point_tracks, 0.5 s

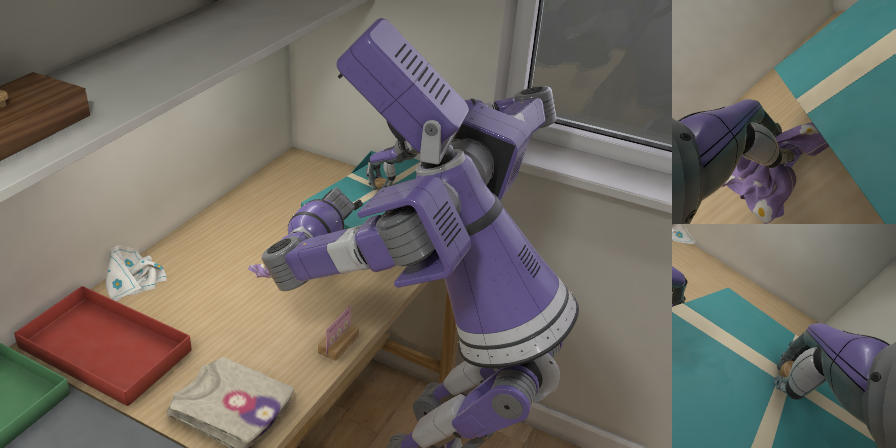R 123 -102 2245, -4 84 54, -77 -37 51, 13, tips 17 37 122, 21 61 124, 4 69 124, -13 63 122. L -69 66 2161, -2 82 58, 73 41 -55, 0, tips 16 -39 125, 22 -52 126, 8 -49 126, -13 -47 122. Base. Camera 1281, 0 -83 -55
0: (382.8, 147.3, 2.179)
1: (384.4, 188.1, 2.236)
2: (374.7, 183.9, 2.253)
3: (0.017, 0.037, 0.122)
4: (0.021, 0.061, 0.124)
5: (0.004, 0.069, 0.124)
6: (-0.013, 0.063, 0.122)
10: (309.1, 210.6, 2.092)
11: (311.6, 249.6, 2.155)
12: (306.2, 246.4, 2.166)
13: (0.016, -0.039, 0.125)
14: (0.022, -0.052, 0.126)
15: (0.008, -0.049, 0.126)
16: (-0.013, -0.047, 0.122)
base: (0.000, 0.000, 0.000)

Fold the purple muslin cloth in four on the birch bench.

0: (383.4, 148.8, 2.184)
1: (383.4, 188.8, 2.244)
2: (377.5, 186.2, 2.254)
3: (0.014, 0.058, 0.113)
4: (0.020, 0.049, 0.120)
5: (0.005, 0.057, 0.120)
10: (306.1, 212.1, 2.085)
11: (308.6, 251.2, 2.148)
12: (303.3, 247.9, 2.159)
13: (0.019, -0.073, 0.107)
14: (0.019, -0.029, 0.115)
15: (0.005, -0.037, 0.119)
